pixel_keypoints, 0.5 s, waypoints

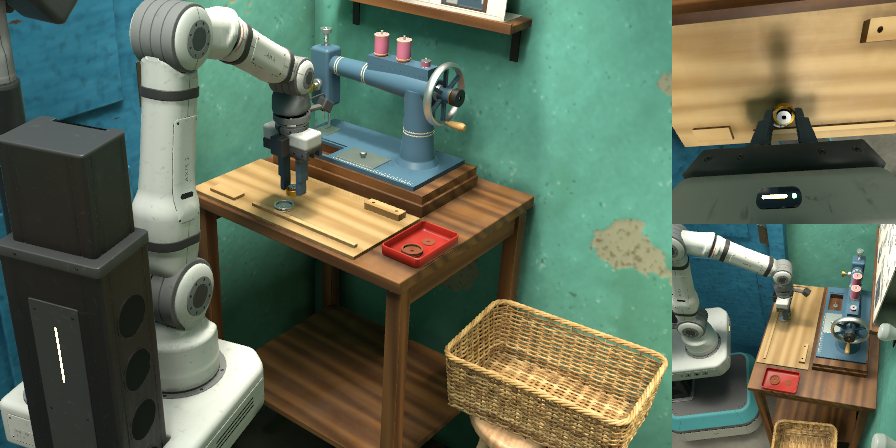R -83 -75 1741, 0 88 47, 76 30 -57, 30. Base. Camera 793, 1 -89 -46

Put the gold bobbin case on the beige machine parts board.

R452354503446435501461444504 B500500500
